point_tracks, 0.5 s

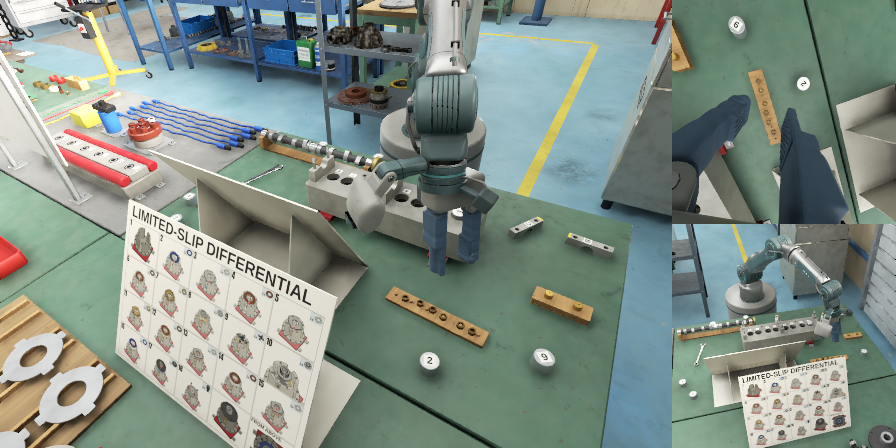R 167 64 626, 9 89 44, -93 24 -29, 42. Base. Camera 633, -7 -76 -64
0: (441.2, 193.7, 0.573)
1: (455.4, 257.9, 0.635)
2: (422.3, 268.2, 0.617)
base: (0.000, 0.000, 0.000)

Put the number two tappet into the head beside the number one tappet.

0: (421.2, 261.9, 0.564)
1: (442.6, 328.8, 0.607)
2: (403.5, 334.9, 0.602)
